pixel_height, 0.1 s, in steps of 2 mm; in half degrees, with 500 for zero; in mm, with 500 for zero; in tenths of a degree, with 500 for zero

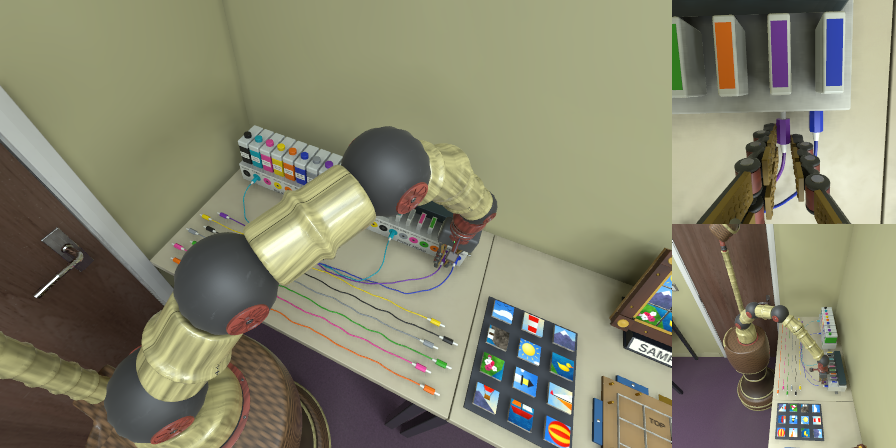R 337 832 492, 3 100 8, 90 1 -43, 13. Base. Camera 1708, 2 80 60, 100 -2 0

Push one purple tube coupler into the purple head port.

R444256439502500498487 B500500500
